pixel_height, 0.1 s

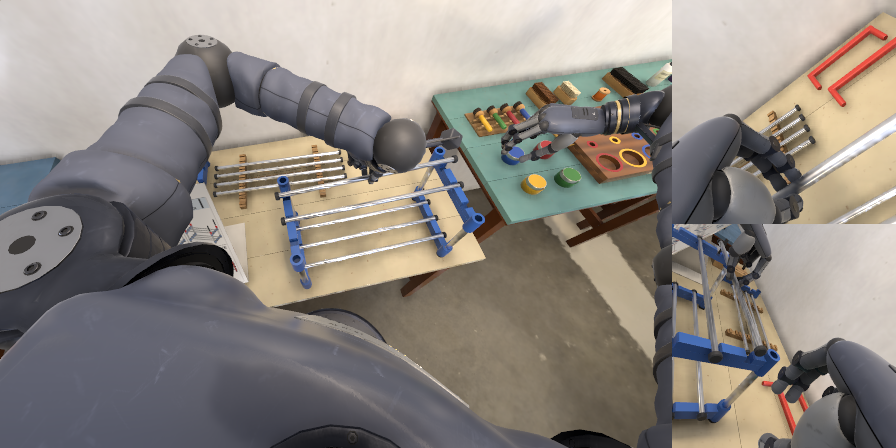R 410 419 396, -33 94 10, -89 -34 29, 36, tips 15 21 124, 24 72 126, 6 72 125, -10 40 66, -21 39 60. L 78 450 356, 0 100 0, 23 0 -97, 7, tips 15 -35 124, 24 -57 125, 6 -57 126, -10 -43 56, -22 -41 51. Base. Head 25 63. Camera 683, 0 89 45, 100 0 0

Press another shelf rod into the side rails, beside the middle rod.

R515151265500500500499t500500500i500500500m499500500r500500500l501500499 L369174234500500500493t501489496i499506498m500505497r500501500l500500500 B500500500
